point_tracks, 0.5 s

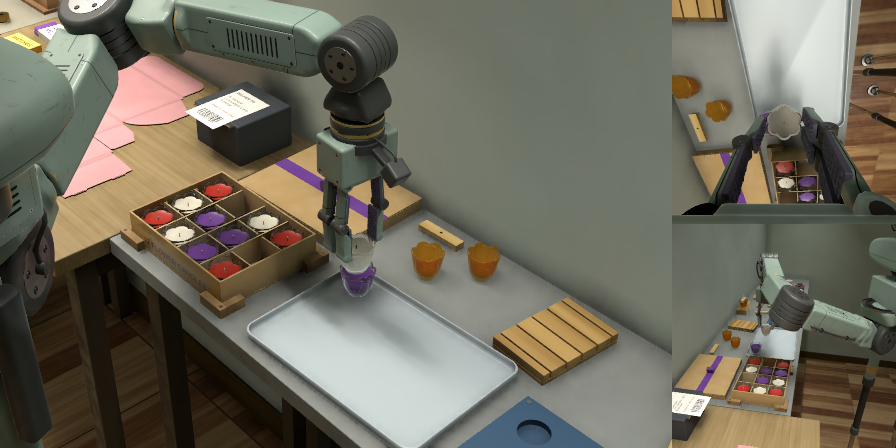R 26 13 1272, 1 82 58, -80 35 -48, 45. Base. Camera 877, 0 -82 -58
0: (356.2, 150.2, 1.203)
1: (376.2, 224.0, 1.288)
2: (334.5, 242.6, 1.257)
base: (0.000, 0.000, 0.000)

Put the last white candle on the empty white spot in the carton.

0: (269.8, 129.4, 1.269)
1: (288.4, 199.0, 1.358)
2: (256.6, 220.5, 1.317)
